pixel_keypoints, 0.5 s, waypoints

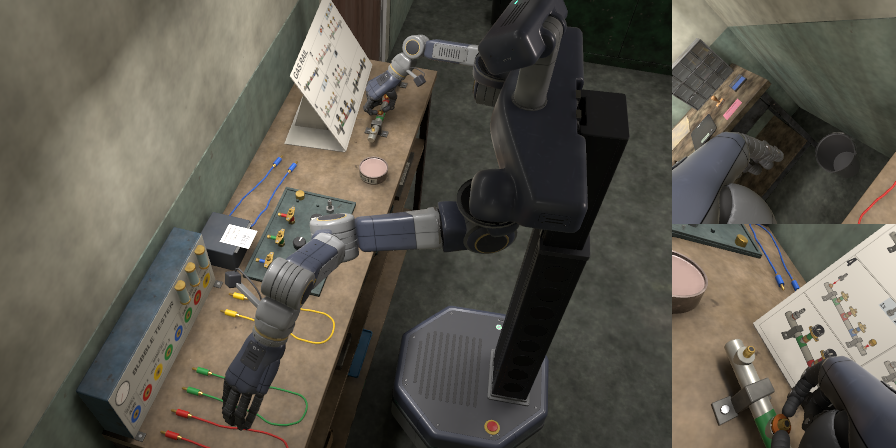R 134 -339 2052, 3 63 78, -95 25 -17, 6, tips 18 32 106, 18 61 108, 7 45 63, -10 43 56, -22 42 51. L -147 290 1171, 4 63 78, 59 -64 49, 96, tips 15 12 123, 21 -106 124, 4 -106 125, -13 -107 122, -28 -104 102. Base. Camera 1428, -3 -63 -78

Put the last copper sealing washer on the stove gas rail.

R541286482545330484534334483t500495500i500505499m500499506r500498504l501498505 L406697500 B500500500
